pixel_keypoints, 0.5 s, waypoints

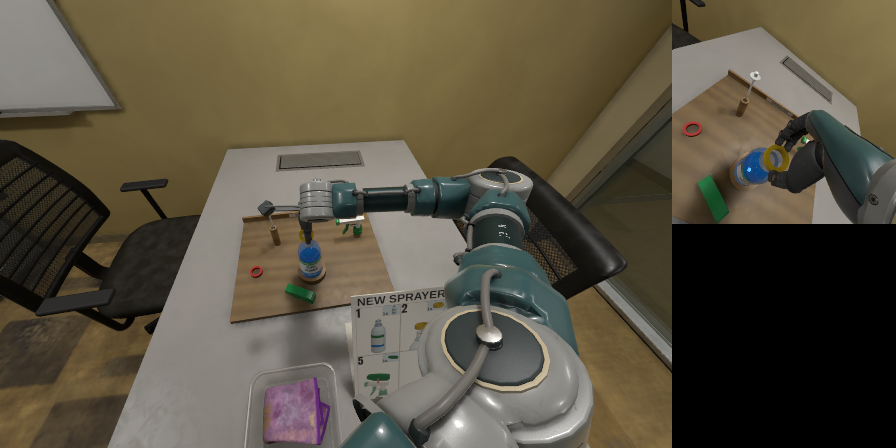R -82 19 670, -8 69 72, -16 -72 68, 34, tips 14 13 124, 24 63 125, 6 61 125, -10 43 56, -22 42 51. Base. Head -39 47. Camera 736, 0 -68 -73

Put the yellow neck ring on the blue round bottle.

R471469527472522532471507516t501515498i498493498m500496498r500500500l500500500
